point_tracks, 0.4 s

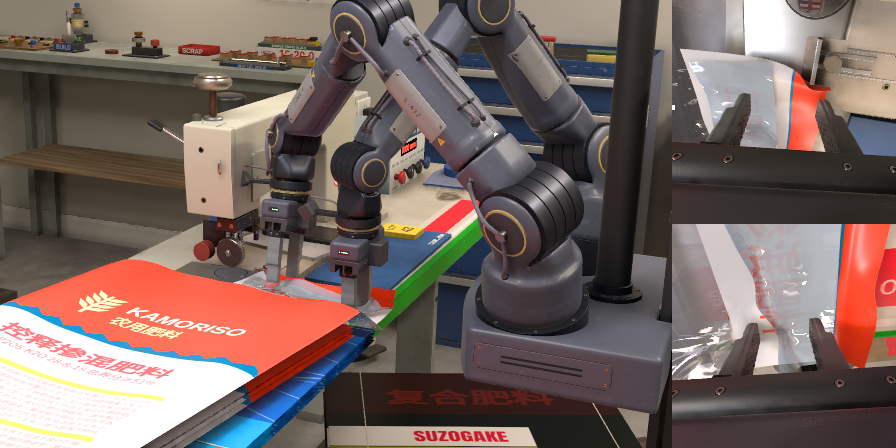R 32 129 1631, -1 96 29, 39 -26 88, 48. L -86 79 1720, -9 99 10, 38 -6 92, 63. Base. Camera 586, 2 -96 -28
0: (357.1, 232.6, 1.596)
1: (347.1, 313.9, 1.601)
2: (363.5, 299.3, 1.661)
10: (288.7, 198.5, 1.708)
11: (292.9, 268.8, 1.758)
12: (271.1, 274.0, 1.682)
base: (0.000, 0.000, 0.000)

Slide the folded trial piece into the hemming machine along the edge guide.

0: (358.5, 233.9, 1.600)
1: (348.9, 315.0, 1.605)
2: (365.2, 300.3, 1.665)
10: (288.6, 199.8, 1.709)
11: (292.5, 270.1, 1.759)
12: (270.8, 275.3, 1.682)
